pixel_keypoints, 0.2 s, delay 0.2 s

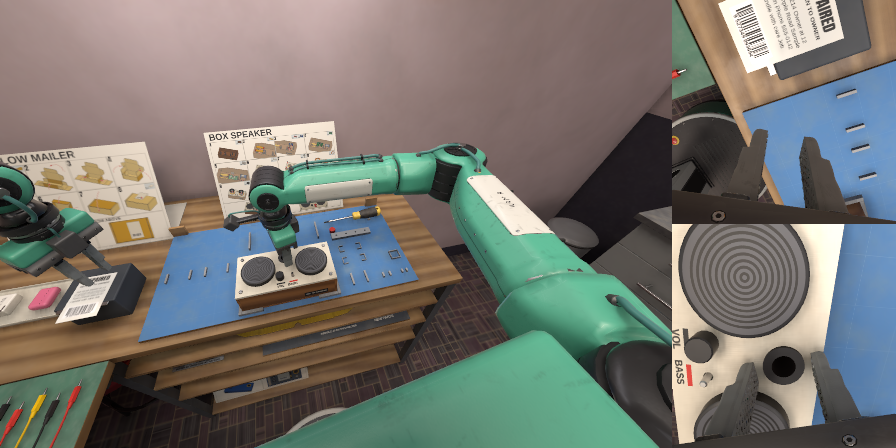R -133 79 609, -1 71 71, -48 -62 62, 43. L -478 96 464, 0 72 69, 28 -67 69, 27. Base. Camera 575, 0 -72 -70

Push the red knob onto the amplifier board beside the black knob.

R449469500461532508450514491 L206507500270557500247585500 B500500500
